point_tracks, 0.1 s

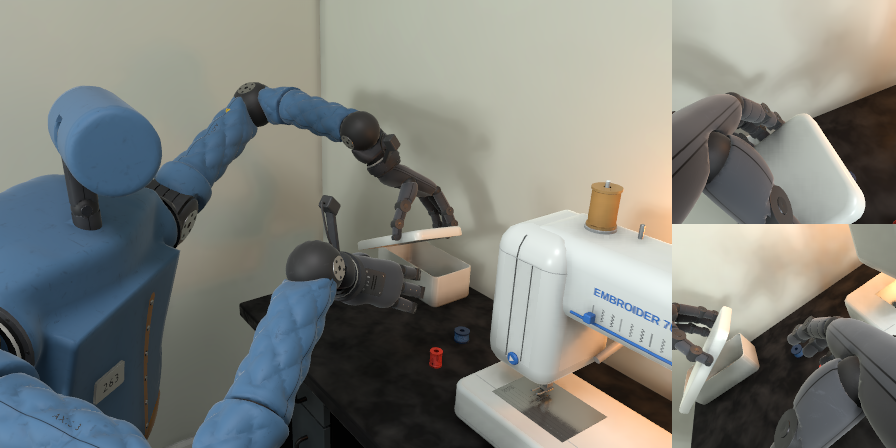R 51 78 967, -14 8 99, 97 23 12, 96, tips 17 -26 116, 31 119 115, 6 120 116, -19 120 113. L 164 15 1142, 11 99 -7, -87 6 -49, 96, tips 17 16 120, 29 -107 123, 6 -105 124, -18 -105 121. Camera 628, -1 -93 -38
0: (384.9, 273.3, 0.848)
1: (331.9, 264.8, 0.960)
2: (403.1, 281.0, 0.974)
3: (0.017, -0.026, 0.116)
4: (0.031, 0.119, 0.115)
5: (0.006, 0.120, 0.116)
6: (-0.019, 0.120, 0.113)
10: (416.0, 167.2, 1.150)
11: (398.2, 233.4, 1.113)
12: (448.3, 229.0, 1.170)
13: (0.017, 0.016, 0.120)
14: (0.029, -0.107, 0.123)
15: (0.006, -0.105, 0.124)
16: (-0.018, -0.105, 0.121)

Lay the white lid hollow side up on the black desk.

0: (392.1, 281.1, 0.857)
1: (337.9, 265.5, 0.966)
2: (408.1, 280.9, 0.984)
3: (0.017, -0.027, 0.115)
4: (0.030, 0.119, 0.115)
5: (0.006, 0.121, 0.116)
6: (-0.020, 0.120, 0.113)
10: (410.5, 166.7, 1.154)
11: (396.3, 229.3, 1.099)
12: (446.1, 228.1, 1.152)
13: (0.016, 0.011, 0.121)
14: (0.029, -0.101, 0.124)
15: (0.006, -0.100, 0.125)
16: (-0.018, -0.101, 0.122)
